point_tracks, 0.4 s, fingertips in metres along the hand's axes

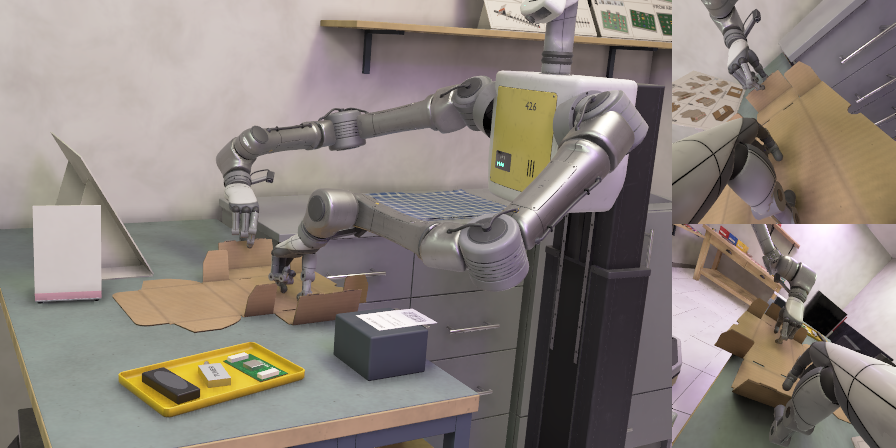R -203 51 1877, -2 100 5, 25 5 -97, 12, tips 16 30 122, 18 70 124, 7 47 80, -11 43 72. L -91 147 1677, -13 98 17, 62 22 -75, 28, tips 15 -20 122, 17 -81 123, 7 -47 80, -11 -43 71. Base. Camera 522, 6 -97 -22
0: (247.4, 193.0, 1.871)
1: (245.9, 244.5, 1.893)
2: (247.9, 245.6, 1.862)
3 thumb: (0.016, 0.030, 0.122)
4 index: (0.018, 0.070, 0.124)
5 middle: (0.007, 0.047, 0.080)
6 ring: (-0.011, 0.043, 0.072)
10: (298.1, 237.9, 1.656)
11: (297.7, 297.9, 1.659)
12: (284.1, 291.3, 1.695)
13 thumb: (0.015, -0.020, 0.122)
14 index: (0.017, -0.081, 0.123)
15 middle: (0.007, -0.047, 0.080)
16 ring: (-0.011, -0.043, 0.071)
base: (0.000, 0.000, 0.000)

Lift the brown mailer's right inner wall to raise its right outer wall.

0: (247.8, 195.8, 1.870)
1: (246.2, 247.3, 1.891)
2: (248.2, 248.4, 1.862)
3 thumb: (0.016, 0.032, 0.122)
4 index: (0.018, 0.070, 0.123)
5 middle: (0.006, 0.047, 0.080)
6 ring: (-0.011, 0.043, 0.071)
10: (298.3, 241.6, 1.657)
11: (298.0, 301.6, 1.660)
12: (284.4, 295.0, 1.695)
13 thumb: (0.014, -0.020, 0.122)
15 middle: (0.007, -0.047, 0.081)
16 ring: (-0.011, -0.044, 0.070)
